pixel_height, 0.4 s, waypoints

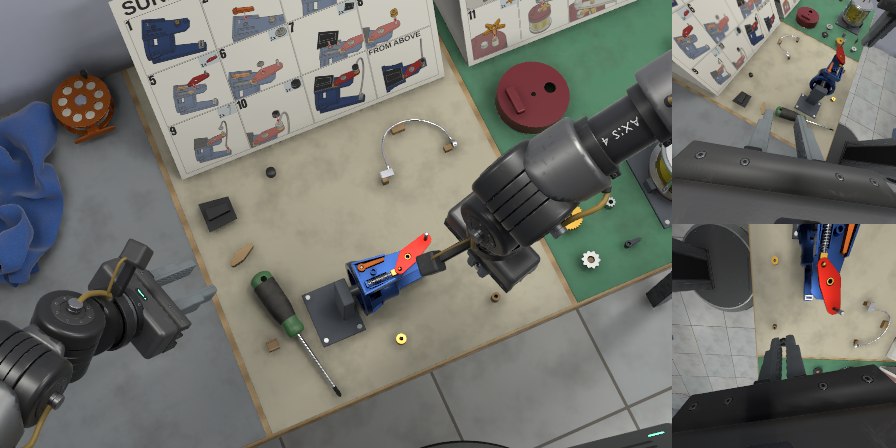R 171 1213 346, 0 100 1, -63 -1 77, 8. L -178 1159 308, 53 71 47, 66 0 -75, 30. Base. Camera 1372, -1 95 31, 100 1 0

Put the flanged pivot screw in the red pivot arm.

R416247183500476500492 L194281213 B500500500
